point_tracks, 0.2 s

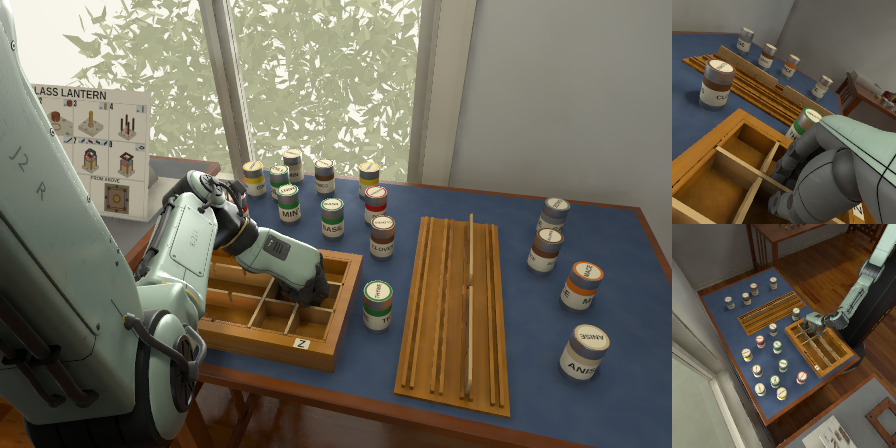R -59 126 779, 11 71 70, 97 9 -24, 5, tips 19 44 149, 31 68 150, 9 68 151, -14 52 67. Base. Camera 622, -3 -79 -61
0: (290.1, 248.4, 0.695)
1: (295.5, 291.9, 0.782)
2: (308.6, 293.7, 0.776)
3: (0.019, 0.044, 0.149)
4: (0.031, 0.068, 0.150)
5: (0.009, 0.068, 0.151)
6: (-0.014, 0.052, 0.067)
base: (0.000, 0.000, 0.000)

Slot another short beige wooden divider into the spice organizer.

0: (290.1, 248.5, 0.695)
1: (292.8, 291.7, 0.783)
2: (311.5, 294.2, 0.775)
3: (0.019, 0.039, 0.149)
4: (0.031, 0.073, 0.150)
5: (0.009, 0.074, 0.151)
6: (-0.014, 0.050, 0.072)
